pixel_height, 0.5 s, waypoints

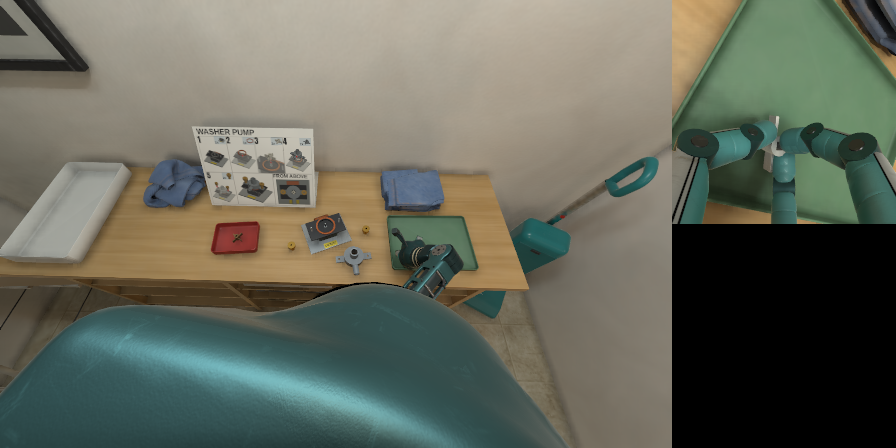R 270 796 358, 26 81 53, 95 -30 -1, 8, tips 0 -15 152, 5 3 147, -14 8 152. Base. Camera 840, 0 87 50, 100 0 0

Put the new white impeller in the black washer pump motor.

R413247058500500500492t500510496i499499500m512491493 B500500500
